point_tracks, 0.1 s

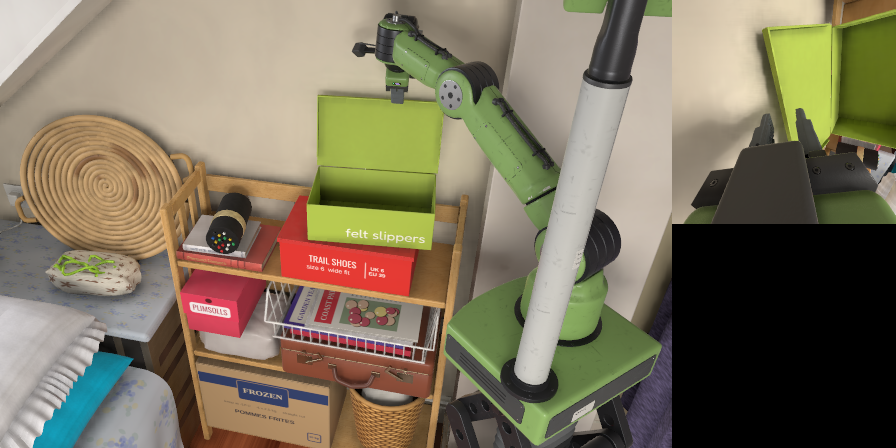R 145 -309 1477, 8 34 94, -12 94 -33, 34. Camera 1819, 0 -81 -58
0: (397.8, 60.1, 1.365)
1: (398.3, 80.0, 1.486)
2: (396.3, 100.0, 1.468)

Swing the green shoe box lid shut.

0: (396.9, 66.9, 1.392)
1: (397.5, 85.8, 1.513)
2: (395.5, 105.6, 1.496)
